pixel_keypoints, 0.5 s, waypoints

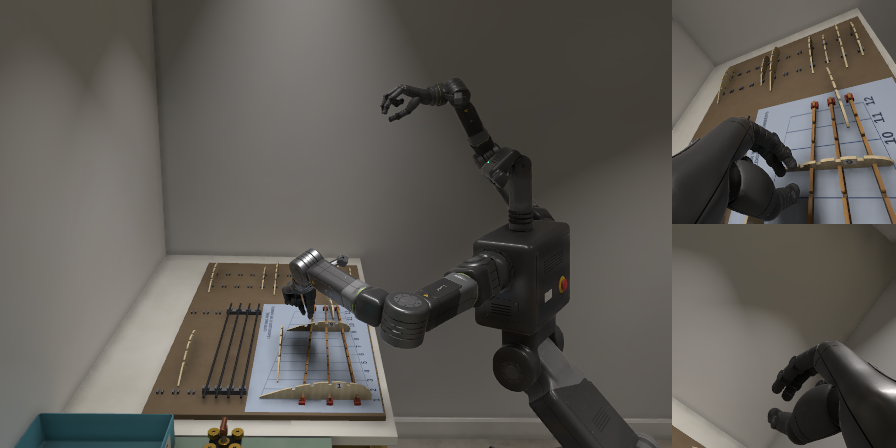R 159 -329 1769, -72 69 10, -67 -66 -34, 14, tips 15 32 125, 23 62 125, 7 61 125, -10 40 66, -22 40 59. L -77 240 1616, 12 90 42, 43 33 -84, 14, tips 15 -33 124, 24 -61 126, 7 -61 125, -10 -40 66, -22 -39 59. Base. Camera 820, 4 -95 -31

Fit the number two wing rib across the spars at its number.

R581292500556343501547326499t500500499i500500500m500501500r500500499l500500500 L454584461463641471450635465t500500500i500500500m500500500r500500499l500500501 B500500500
